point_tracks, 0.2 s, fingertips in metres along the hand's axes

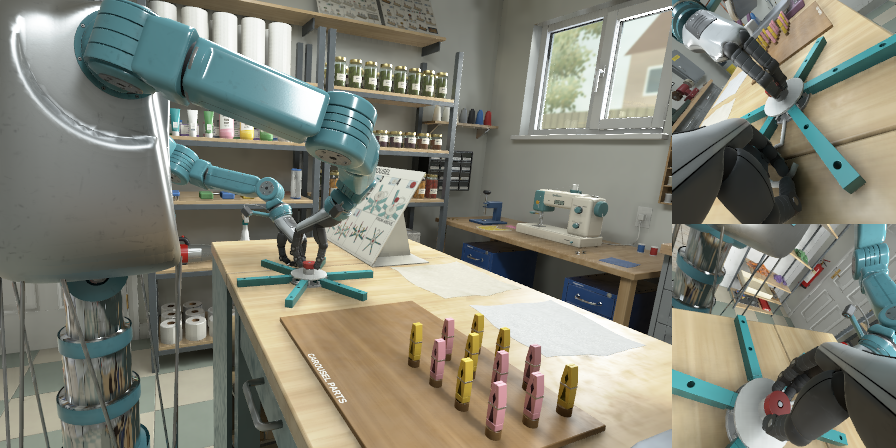R -63 92 943, -5 98 18, -87 -13 48, 25, tips 15 27 124, 24 66 125, 6 67 125. L -120 117 1071, -5 98 18, -79 -15 60, 0, tips 17 -35 106, 19 -53 107, 6 -45 63. Base. Camera 316, 5 -98 -19
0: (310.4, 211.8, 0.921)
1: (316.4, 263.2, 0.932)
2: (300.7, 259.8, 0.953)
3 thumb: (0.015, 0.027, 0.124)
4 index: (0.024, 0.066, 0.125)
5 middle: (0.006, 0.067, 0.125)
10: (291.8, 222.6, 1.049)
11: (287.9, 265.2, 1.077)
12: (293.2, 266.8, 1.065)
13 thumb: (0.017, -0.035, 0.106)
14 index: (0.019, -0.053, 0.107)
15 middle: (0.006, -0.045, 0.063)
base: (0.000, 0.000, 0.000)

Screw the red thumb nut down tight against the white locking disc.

0: (310.4, 212.3, 0.920)
1: (312.5, 263.5, 0.931)
2: (304.4, 260.5, 0.953)
3 thumb: (0.015, 0.036, 0.122)
4 index: (0.023, 0.063, 0.124)
5 middle: (0.006, 0.064, 0.123)
10: (291.8, 222.9, 1.049)
11: (288.0, 265.5, 1.077)
12: (293.3, 267.1, 1.065)
13 thumb: (0.018, -0.040, 0.104)
14 index: (0.020, -0.048, 0.104)
15 middle: (0.006, -0.045, 0.062)
